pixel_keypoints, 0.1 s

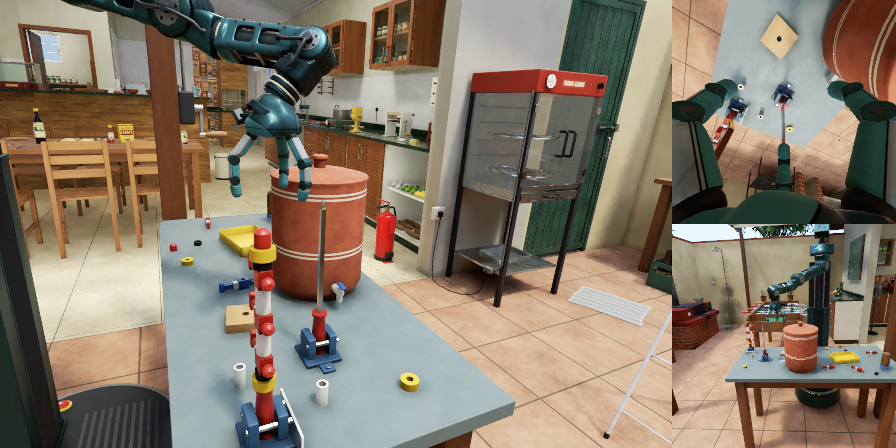R -111 -67 713, -4 95 30, 91 -9 40, 114, tips 0 -67 153, 56 32 153, -56 32 153. Base. Camera 456, 4 -95 -30

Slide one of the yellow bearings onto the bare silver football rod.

R420375465387483468453474466t500507500i491495500m509495500
